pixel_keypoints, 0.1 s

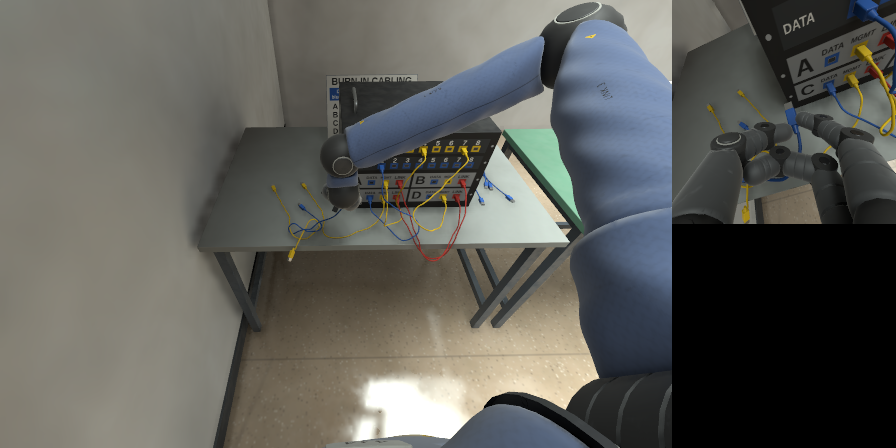R 13 -84 931, -2 -4 100, 91 41 3, 0, tips 0 -1 169, 15 24 179, -15 -24 120. Base. Head -14 46. Camera 1572, 0 -69 -73

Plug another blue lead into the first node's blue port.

R517460499514461500520465499t500517488i500477492m500499499 B500500500 E500500
